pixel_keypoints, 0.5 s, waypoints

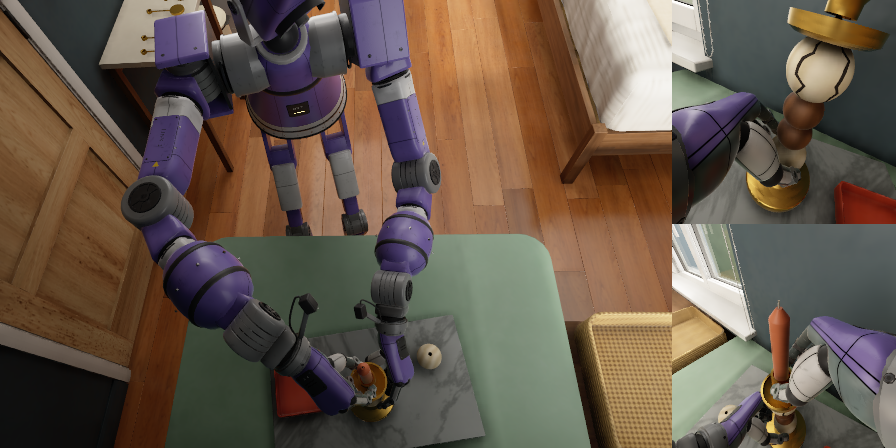R 50 260 743, 60 16 79, 40 79 -46, 12, tips 15 28 124, 15 66 125, 7 45 62, -11 43 56. L 73 343 908, -48 75 45, -63 -66 42, 29, tips 15 -17 125, 16 -77 125, 7 -45 63, -10 -43 56. Base. Camera 1828, -9 -47 -88

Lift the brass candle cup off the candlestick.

R450730469499713466503731474t502522493i504477492m500500500r500500500 L566694496529736494540758500t500500500i500500500m500500500r500500500 B500500500
